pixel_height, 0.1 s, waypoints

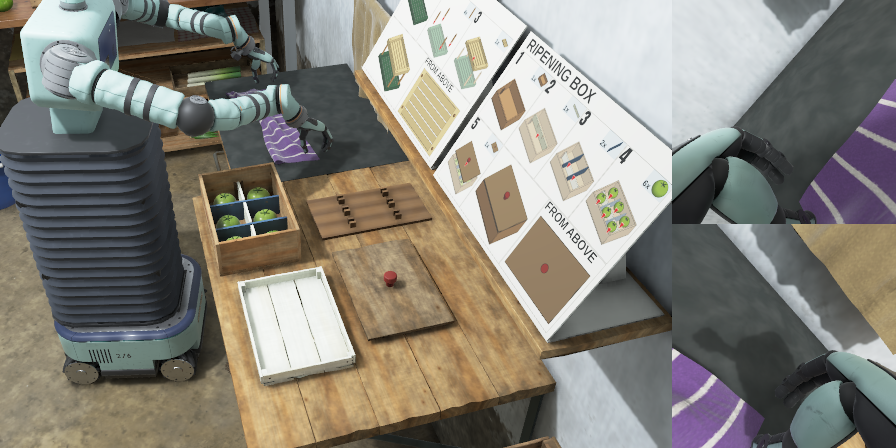R -61 1111 1709, 0 100 0, 96 0 28, 38, tips 13 14 104, 17 65 106, 3 65 106. L -231 1101 2100, -1 100 0, -96 -1 -28, 37, tips 13 -14 105, 17 -64 105, 3 -64 105. Base. Camera 1149, 0 63 78, 100 0 0

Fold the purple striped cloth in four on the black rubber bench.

R314155011500499499501t500500500i501500500m500499500 L266088011500500498501t500500500i500500500m500500500 B500500500
